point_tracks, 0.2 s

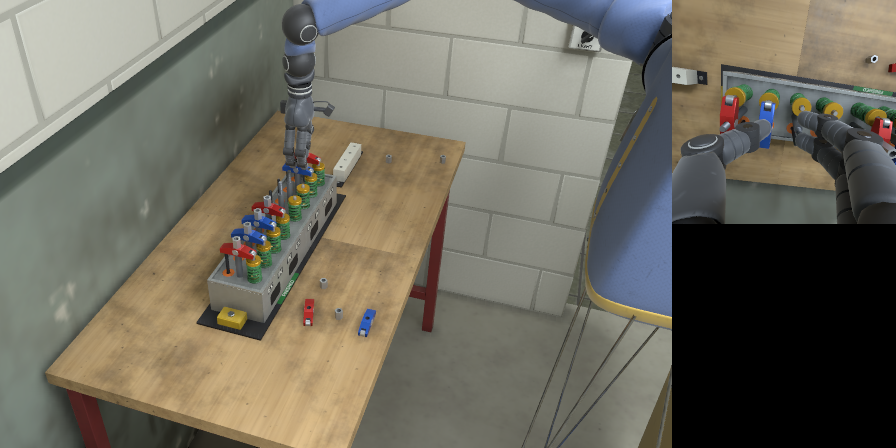R -90 -174 1811, -1 81 59, -24 57 -79, 31, tips 0 -27 176, 15 26 178, -15 26 178. Base. Camera 1162, 0 -80 -60
0: (299.4, 114.1, 1.740)
1: (303.0, 151.0, 1.831)
2: (297.6, 160.7, 1.791)
3: (0.000, -0.027, 0.176)
4: (0.015, 0.026, 0.178)
5: (-0.015, 0.026, 0.178)
base: (0.000, 0.000, 0.000)

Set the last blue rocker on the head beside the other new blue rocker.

0: (307.4, 126.0, 1.705)
1: (309.8, 162.8, 1.796)
2: (307.4, 173.5, 1.754)
3: (0.000, -0.028, 0.176)
